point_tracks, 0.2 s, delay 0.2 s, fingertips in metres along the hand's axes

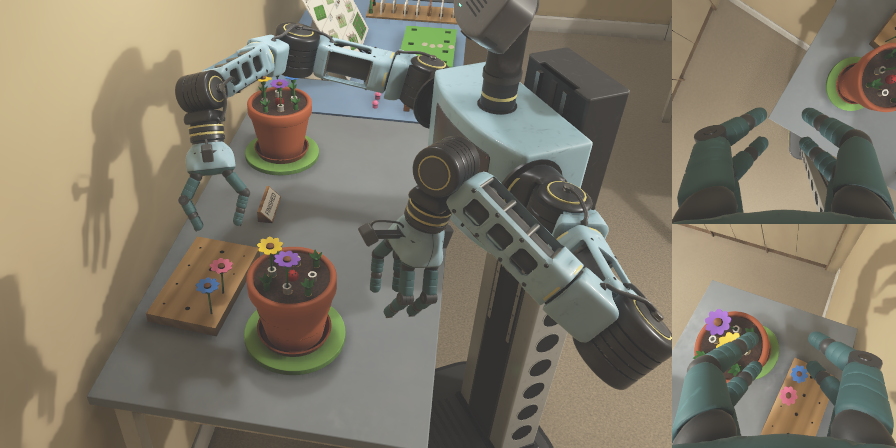R -205 -7 1202, 11 99 7, -98 12 -14, 51, tips 19 -34 131, 19 33 131, -19 34 131, -19 -34 131. L 85 104 1001, -25 80 54, -34 -59 73, 35, tips 19 26 131, 19 -26 131, -19 -26 131, -19 26 131. Base. Camera 1038, 0 -78 -63
0: (208.0, 149.7, 1.193)
1: (237.4, 216.5, 1.207)
2: (195.8, 221.4, 1.197)
3 thumb: (0.019, -0.034, 0.131)
4 index: (0.019, 0.033, 0.131)
5 middle: (-0.019, 0.034, 0.131)
6 ring: (-0.019, -0.034, 0.131)
10: (420.2, 228.3, 0.936)
11: (386.2, 282.2, 1.021)
12: (401.5, 308.0, 0.981)
13 thumb: (0.019, 0.026, 0.131)
14 index: (0.019, -0.026, 0.131)
15 middle: (-0.019, -0.026, 0.131)
16 ring: (-0.019, 0.026, 0.131)
base: (0.000, 0.000, 0.000)

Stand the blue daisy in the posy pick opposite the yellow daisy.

0: (193.3, 185.2, 1.263)
1: (220.2, 248.4, 1.276)
2: (180.7, 252.7, 1.266)
4 index: (0.019, 0.034, 0.131)
10: (420.0, 228.3, 0.936)
11: (385.9, 282.1, 1.021)
12: (401.4, 308.1, 0.980)
